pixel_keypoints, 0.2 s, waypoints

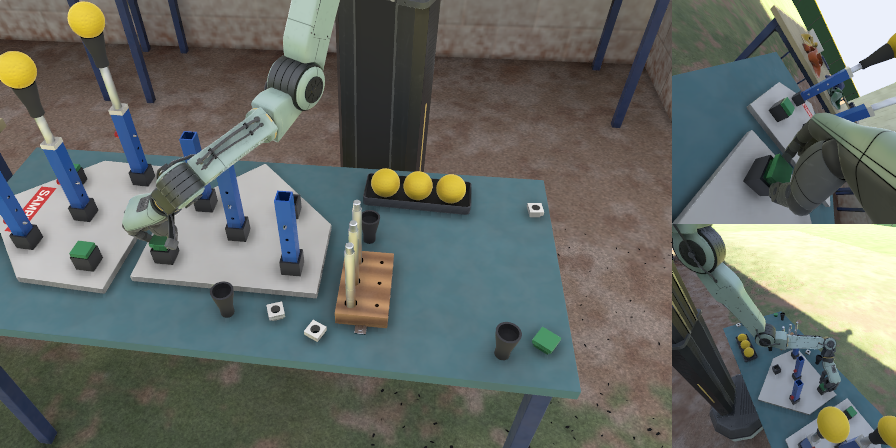R -396 33 1270, 8 43 90, -99 -10 14, 20, tips 19 30 148, 20 84 149, 8 54 76, -14 52 67. Base. Camera 991, -3 -71 -71

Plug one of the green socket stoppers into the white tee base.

R305488503330523504320522502t507545481i508455480m500499501r500500500 B500500500
